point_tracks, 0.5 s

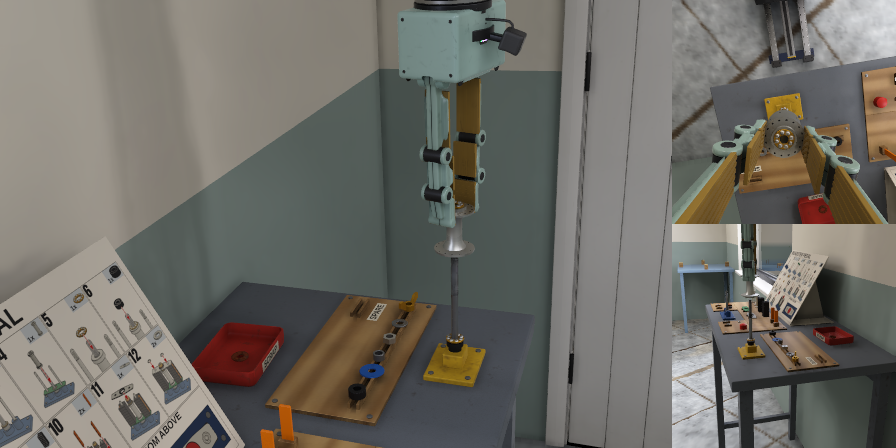R 150 -31 1033, 6 93 37, -61 33 -72, 47. Camera 612, -6 -93 -37
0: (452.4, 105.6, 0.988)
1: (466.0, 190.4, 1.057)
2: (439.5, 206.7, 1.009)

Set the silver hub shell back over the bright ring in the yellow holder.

0: (453.6, 124.8, 0.997)
1: (465.3, 208.6, 1.063)
2: (442.3, 223.5, 1.020)
